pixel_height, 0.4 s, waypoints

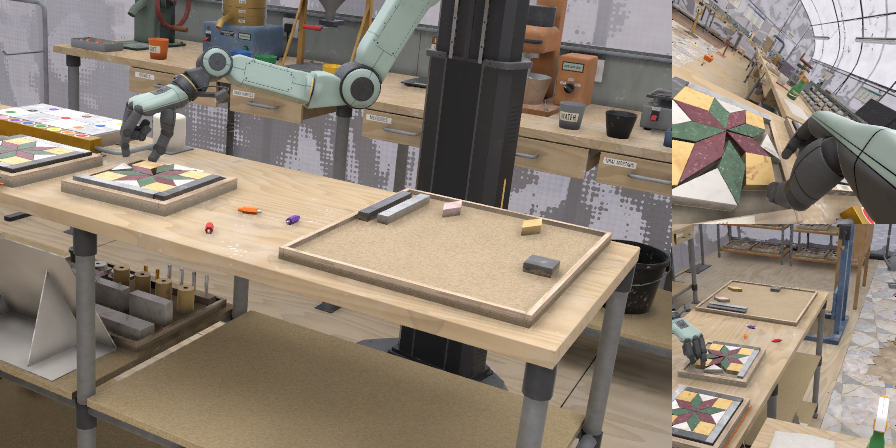R -391 480 1901, -23 96 -16, -79 -27 -54, 26, tips 21 25 149, 20 88 150, 7 52 89, -13 49 79. Base. Camera 535, 2 31 95, 100 -8 0

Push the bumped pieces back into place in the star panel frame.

R140143074501500499501t500500500i500500500m500500501r500500500 B500500500
